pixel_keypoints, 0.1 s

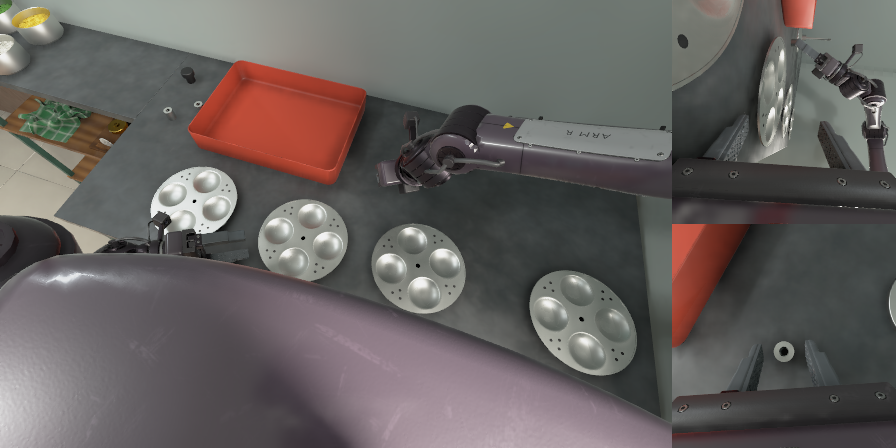R 130 -113 698, -11 -6 99, 98 -19 9, 46. L -189 43 598, 95 -14 27, 17 -47 -87, 78. Base. Camera 1367, 0 -44 -90

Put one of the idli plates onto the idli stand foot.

R572420513548430513559427508 L348546507410512501415545509 B500500501
